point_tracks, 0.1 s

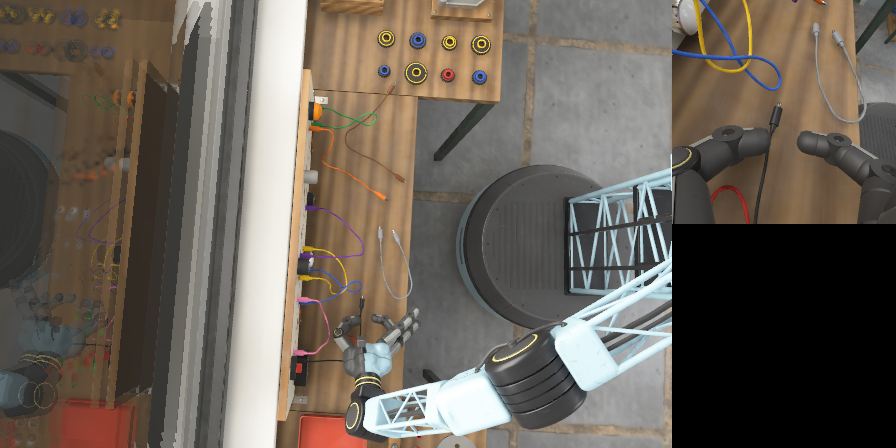R 76 234 1416, 2 -68 73, 99 -8 -10, 24, tips 0 -25 158, 30 125 157, 0 22 160, -30 122 159. Base. Camera 1467, 1 -9 -100
0: (366.4, 356.9, 1.329)
1: (356.7, 316.6, 1.419)
2: (374.0, 315.4, 1.414)
3: (0.000, -0.025, 0.158)
4: (0.030, 0.125, 0.157)
5: (0.000, 0.022, 0.160)
6: (-0.030, 0.122, 0.159)
base: (0.000, 0.000, 0.000)

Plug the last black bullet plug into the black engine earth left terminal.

0: (366.6, 356.7, 1.329)
1: (356.7, 316.5, 1.419)
2: (374.0, 315.2, 1.414)
4: (0.030, 0.124, 0.157)
6: (-0.030, 0.125, 0.157)
